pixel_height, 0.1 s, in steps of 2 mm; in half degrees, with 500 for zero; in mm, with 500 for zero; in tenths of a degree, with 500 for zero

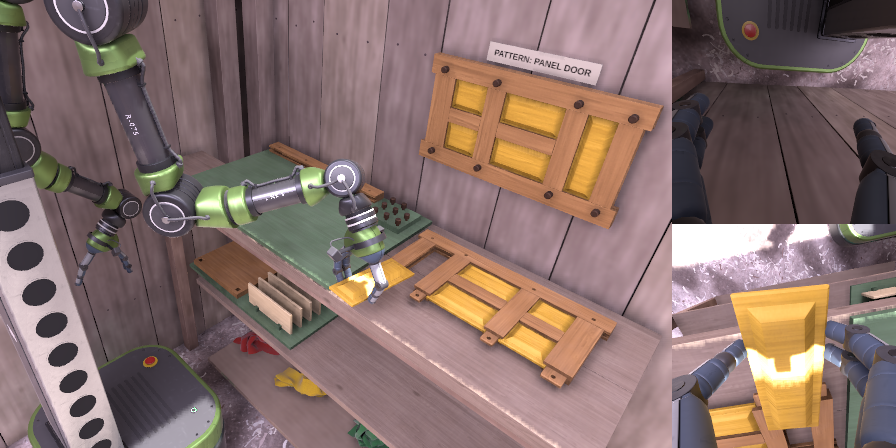R 78 641 755, -3 100 2, -66 -3 75, 66, tips 0 -41 145, 12 42 146, -12 42 147. L -669 956 1139, -12 98 -12, -68 -17 -72, 126, tips 0 75 145, 12 -74 147, -12 -74 147. Base. Camera 1574, 3 54 84, 100 -5 0

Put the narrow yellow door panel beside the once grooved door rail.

R354305451500489499486t500522496i500480497m500479497 L103273309500500500500 B500500500
